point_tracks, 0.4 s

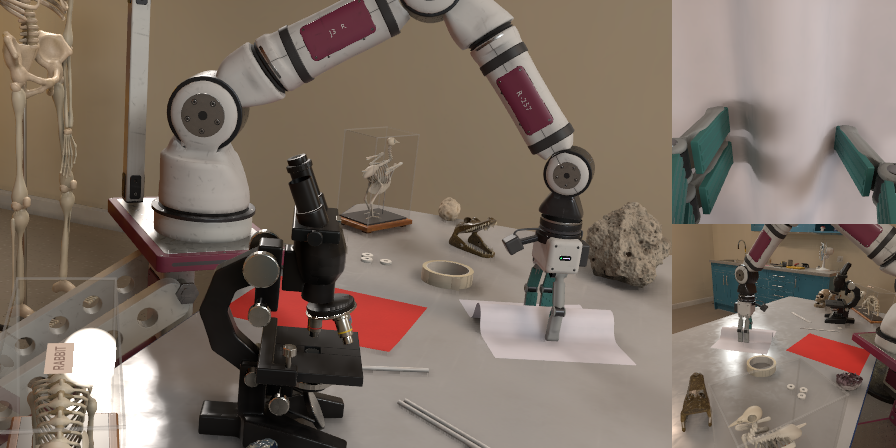R 332 155 1372, -9 96 28, 7 28 -96, 74. Camera 496, 9 -96 -26
0: (555.4, 248.9, 1.339)
1: (534.9, 309.2, 1.417)
2: (552.9, 332.4, 1.327)

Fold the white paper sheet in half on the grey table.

0: (556.3, 247.5, 1.337)
1: (536.7, 309.4, 1.409)
2: (552.1, 329.2, 1.332)
